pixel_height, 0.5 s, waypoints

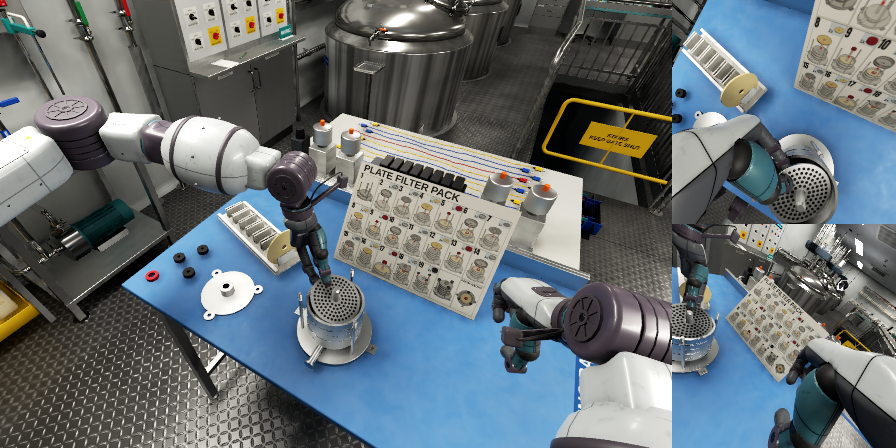R 295 521 286, 1 100 -1, 14 1 99, 26, tips 24 26 134, 25 90 136, 9 54 93. L -12 617 479, 37 67 -64, 33 -74 -59, 0, tips 22 -48 152, 30 -67 154, 6 -64 154. Base. Camera 773, 2 68 73, 100 -2 0

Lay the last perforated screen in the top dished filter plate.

R502336252500500500501t500500500i500500500m500500500 L323278151504500503501t499489497i500507497m500504498 B500500500
